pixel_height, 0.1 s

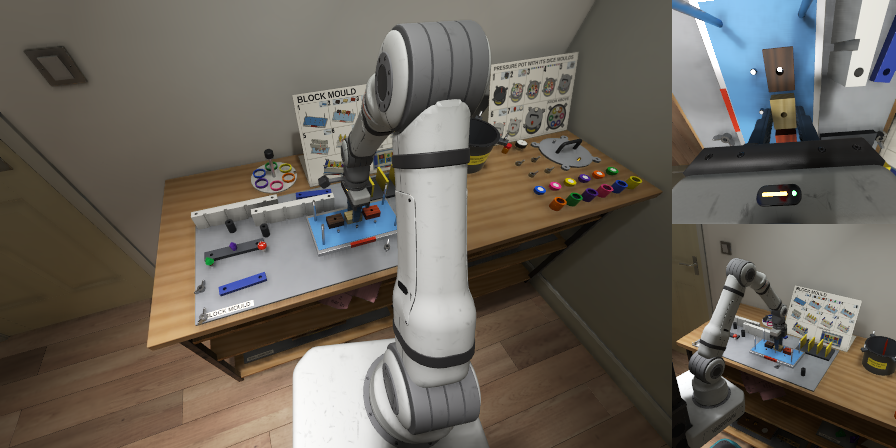R 53 621 551, 0 100 0, -30 0 95, 33. Base. Camera 678, 0 77 63, 100 0 0

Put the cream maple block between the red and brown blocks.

R352212056500500500510 B500500500
